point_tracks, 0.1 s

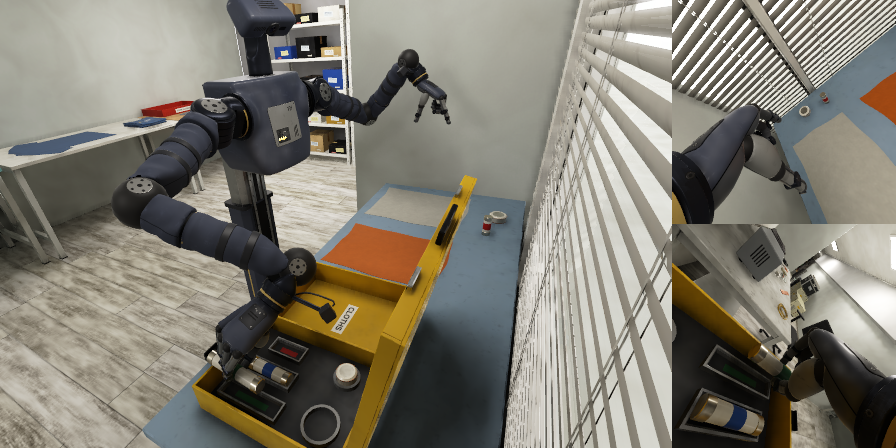R -185 271 620, -36 84 41, -52 18 -83, 13, tips 16 26 124, 15 62 125, 7 45 63, -10 43 56, -22 42 51. L 346 -373 1203, 7 87 48, -84 -21 50, 72, tips 15 12 123, 15 -106 124, 6 -44 75, -10 -40 66, -21 -39 60. Base. Camera 622, -7 -87 -48
0: (251.4, 322.9, 0.571)
1: (241.6, 364.8, 0.634)
2: (227.9, 374.5, 0.607)
3: (0.016, 0.026, 0.124)
4: (0.015, 0.062, 0.125)
5: (0.007, 0.045, 0.063)
6: (-0.010, 0.043, 0.056)
7: (-0.022, 0.042, 0.051)
10: (433.9, 83.3, 1.145)
11: (419.0, 118.5, 1.226)
12: (444.2, 119.9, 1.180)
13: (0.015, 0.012, 0.123)
14: (0.015, -0.106, 0.124)
15: (0.006, -0.044, 0.075)
16: (-0.010, -0.040, 0.066)
17: (-0.021, -0.039, 0.060)
base: (0.000, 0.000, 0.000)

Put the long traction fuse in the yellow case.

0: (252.3, 327.0, 0.576)
1: (239.9, 370.1, 0.633)
2: (231.6, 376.0, 0.617)
3: (0.016, 0.042, 0.120)
4: (0.018, 0.047, 0.120)
7: (-0.021, 0.041, 0.051)
10: (433.9, 83.3, 1.146)
11: (419.0, 118.5, 1.226)
12: (444.2, 119.9, 1.181)
14: (0.016, -0.106, 0.124)
15: (0.006, -0.043, 0.075)
16: (-0.010, -0.041, 0.066)
17: (-0.021, -0.040, 0.061)
